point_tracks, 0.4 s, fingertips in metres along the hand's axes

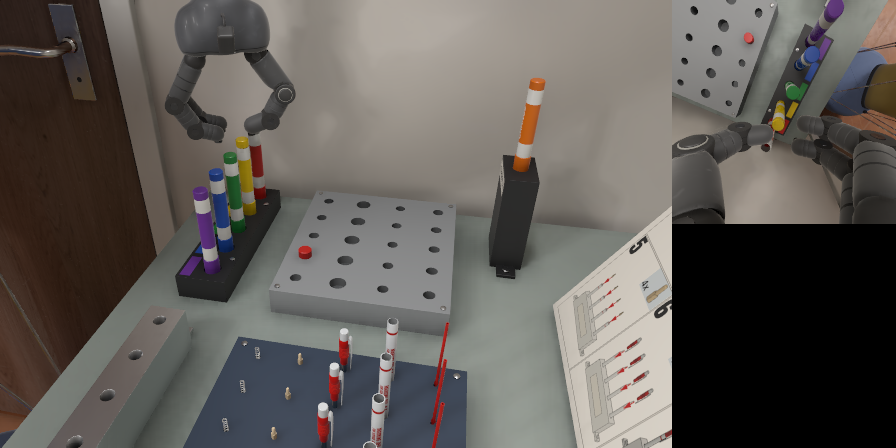R -135 -121 736, 1 84 54, -99 10 -13, 24, tips 0 -24 158, 15 24 160, -15 20 159. Camera 418, -1 -84 -55
0: (223.2, 40.8, 0.671)
1: (250.6, 131.2, 0.739)
2: (217.6, 133.8, 0.733)
3 thumb: (0.000, -0.024, 0.158)
4 index: (0.015, 0.024, 0.160)
5 middle: (-0.015, 0.020, 0.159)

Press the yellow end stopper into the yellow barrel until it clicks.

0: (212.4, 47.6, 0.669)
1: (241.4, 137.6, 0.737)
2: (206.8, 140.3, 0.731)
3 thumb: (0.000, -0.025, 0.159)
4 index: (0.015, 0.023, 0.160)
5 middle: (-0.015, 0.023, 0.160)
